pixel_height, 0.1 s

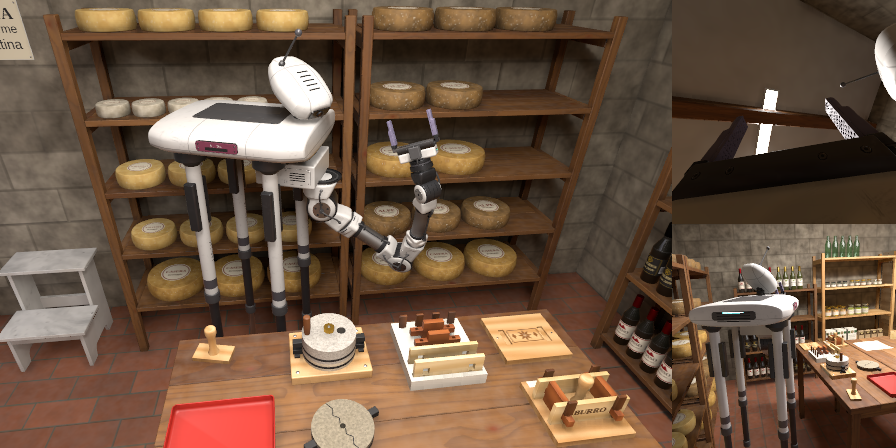R 220 362 1260, -31 -92 25, -88 37 28, 110. Base. Camera 951, 1 50 87, 100 -1 0

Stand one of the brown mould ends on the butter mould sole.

R410124584520494504500 B500500500
